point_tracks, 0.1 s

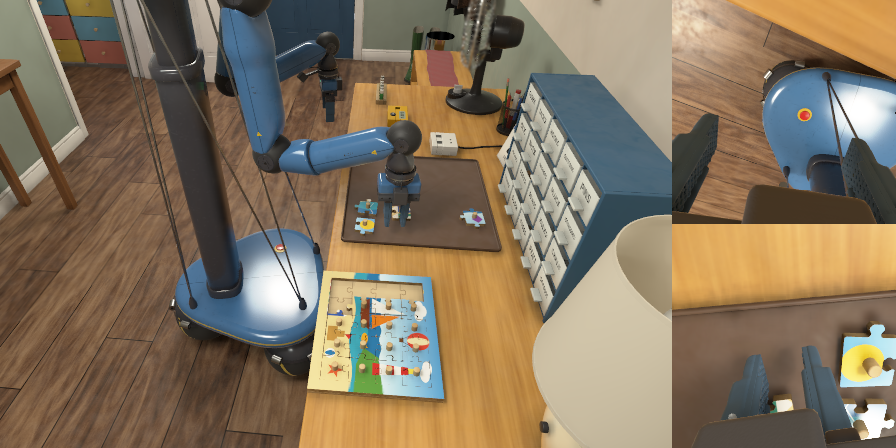R 144 -10 1103, -1 77 64, -100 0 0, 28. L -26 -387 1546, 0 77 64, 13 64 -76, 94. Base. Camera 750, 0 -77 -64
0: (398.5, 177.7, 1.026)
1: (403.6, 218.8, 1.103)
2: (384.1, 218.7, 1.103)
10: (327.1, 76.1, 1.469)
11: (329.3, 117.9, 1.503)
12: (325.5, 103.0, 1.590)
base: (0.000, 0.000, 0.000)

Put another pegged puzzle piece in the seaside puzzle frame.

0: (403.9, 166.9, 1.064)
1: (408.5, 207.4, 1.140)
2: (389.5, 206.6, 1.142)
